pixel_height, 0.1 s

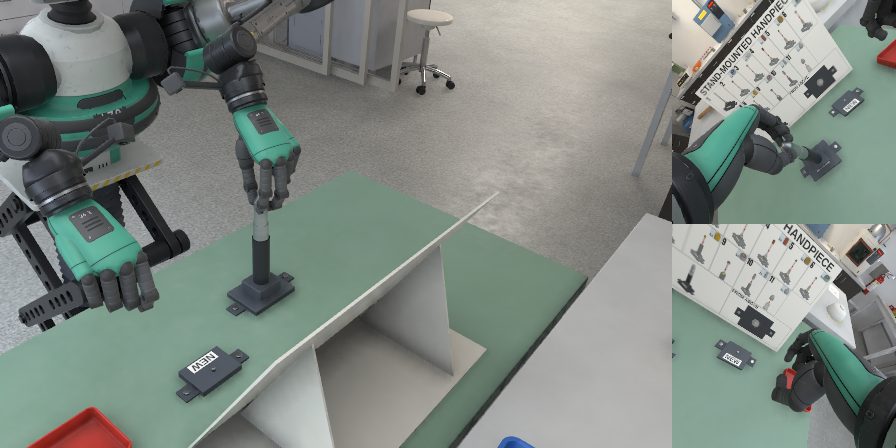R -222 503 568, 6 100 3, 77 -3 -64, 11, tips 17 28 106, 17 66 107, 7 44 74, -10 40 66, -21 40 59. L -83 474 776, -1 100 -1, -64 0 77, 10, tips 18 -33 124, 24 -59 125, 6 -58 125, -10 -43 56, -22 -42 51. Base. Camera 656, 3 55 84, 100 -6 0

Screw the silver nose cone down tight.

R129301153500500500499t500500499i500500500m500500499r500500500l499500500 L260199182500497500490t497489496i499505498m500505498r500500500l500500500 B500500500
